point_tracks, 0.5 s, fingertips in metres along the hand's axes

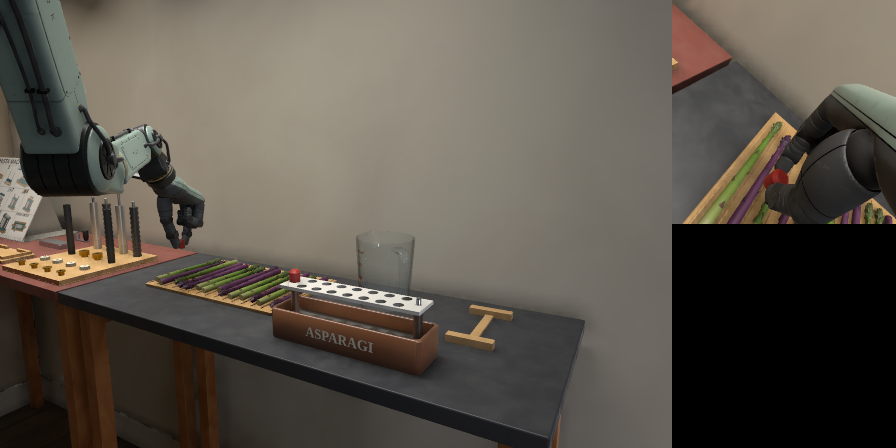R -373 38 1167, 0 98 20, 39 -19 90, 3, tips 19 42 148, 21 74 150, 8 54 76, -13 51 68. Base. Camera 354, 0 -98 -18
0: (175.9, 188.9, 1.143)
1: (176.0, 239.7, 1.157)
2: (182.6, 237.6, 1.177)
3 thumb: (0.019, 0.042, 0.148)
4 index: (0.021, 0.074, 0.150)
5 middle: (0.008, 0.054, 0.076)
6 ring: (-0.013, 0.051, 0.068)
base: (0.000, 0.000, 0.000)

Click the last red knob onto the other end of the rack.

0: (208.1, 184.1, 1.065)
1: (207.5, 238.6, 1.080)
2: (215.0, 237.0, 1.095)
3 thumb: (0.024, 0.071, 0.136)
4 index: (0.026, 0.046, 0.138)
